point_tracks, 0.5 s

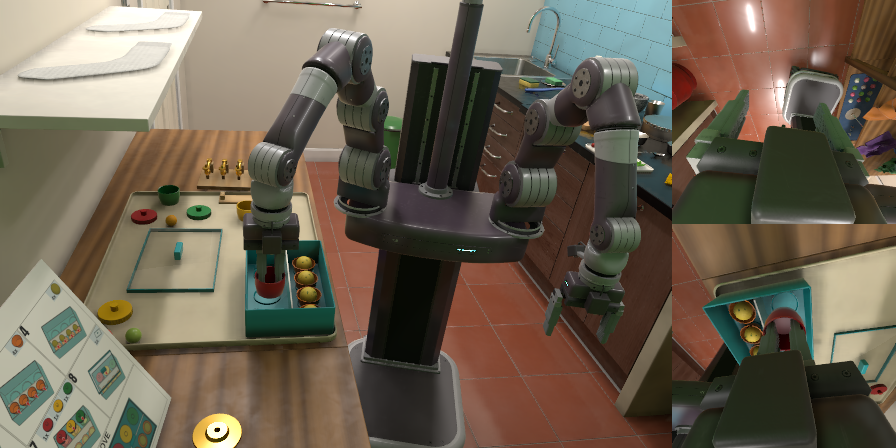R -121 97 953, -8 86 50, -99 0 -16, 19. L 473 211 1022, -8 86 50, -99 -13 7, 94. Base. Camera 681, 8 -86 -50
0: (270.3, 219.0, 0.893)
1: (279.9, 275.3, 0.956)
2: (258.4, 275.7, 0.950)
10: (594.4, 280.6, 0.962)
11: (545.1, 325.4, 1.026)
12: (604.0, 333.8, 1.018)
base: (0.000, 0.000, 0.000)

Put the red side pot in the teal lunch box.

0: (268.6, 246.5, 0.922)
1: (278.4, 299.4, 0.985)
2: (256.7, 299.9, 0.978)
10: (594.4, 280.7, 0.962)
11: (545.1, 325.5, 1.026)
12: (604.0, 333.8, 1.018)
